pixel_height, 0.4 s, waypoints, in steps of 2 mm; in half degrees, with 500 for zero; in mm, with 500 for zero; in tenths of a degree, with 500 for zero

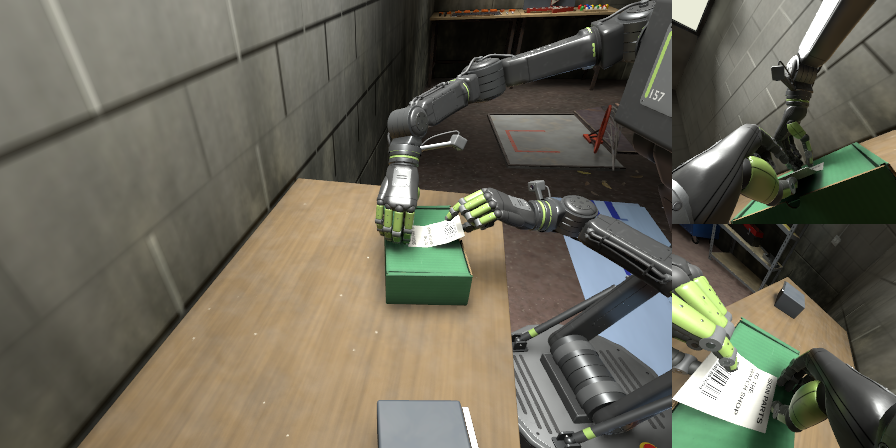R 114 465 635, -1 100 -2, -26 -2 -97, 22, tips 15 29 124, 21 66 126, 4 66 125, -12 66 122, -28 68 109. L 217 444 635, -84 53 8, 54 84 10, 11, tips 15 -28 125, 15 -65 125, 6 -43 74, -10 -40 66, -22 -39 59. Base. Camera 1356, -4 56 83, 100 6 0

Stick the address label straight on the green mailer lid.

R404235441501500499501t500498501i501500500m501500500r500500500l500500500 L454222455499499500499t500500500i500500500m500500500r500500499l500500499 B500500500
